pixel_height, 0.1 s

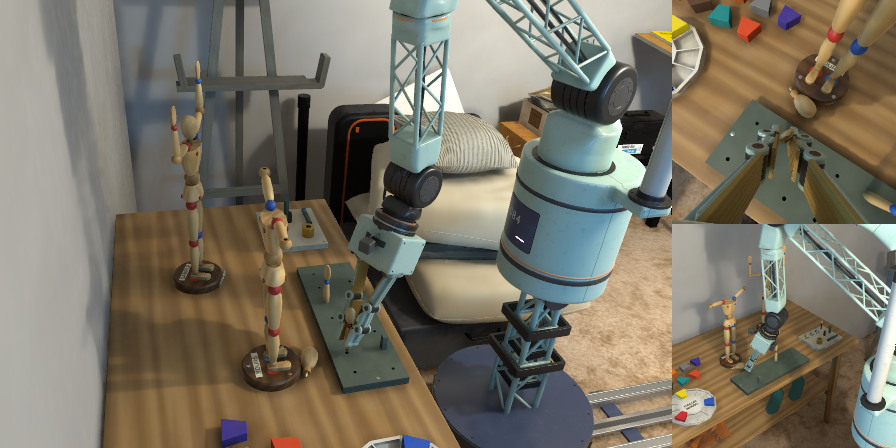R 82 816 959, -29 92 -25, -65 0 76, 14. Camera 889, 3 50 86, 100 -7 0

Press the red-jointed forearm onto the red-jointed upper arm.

R349320105499505497486
